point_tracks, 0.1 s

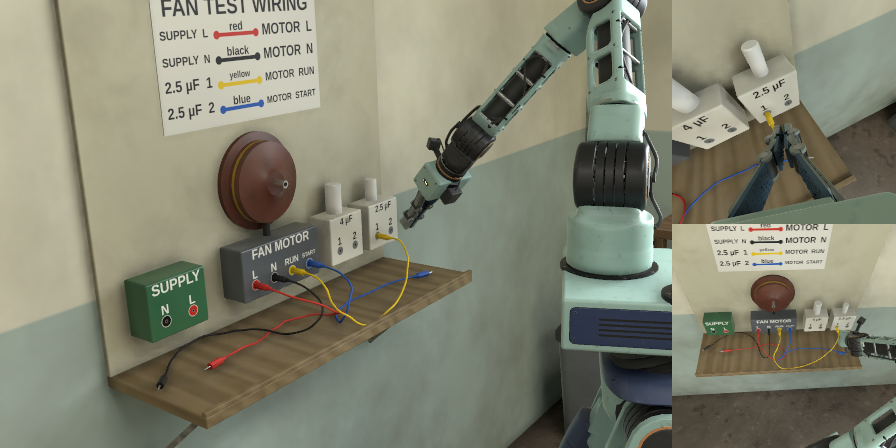R 164 -10 1757, -38 56 73, 80 -20 57, 3. Camera 588, -5 -96 -26
0: (434.2, 186.4, 1.669)
1: (404.9, 219.7, 1.751)
2: (412.7, 217.6, 1.764)

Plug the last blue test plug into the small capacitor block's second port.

0: (436.3, 189.2, 1.657)
1: (410.8, 220.2, 1.748)
2: (418.4, 218.7, 1.757)
